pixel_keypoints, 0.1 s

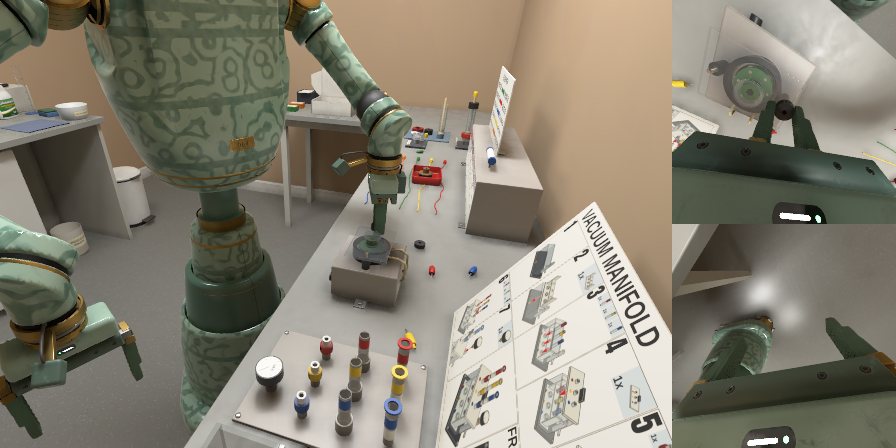R -333 231 492, -2 88 48, -71 33 -62, 110. L 89 1 763, -1 88 48, 1 -48 88, 25. Base. Camera 1282, 2 -88 -48

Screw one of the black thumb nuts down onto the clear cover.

R222657499 L543418498544494491535505504 B500500500
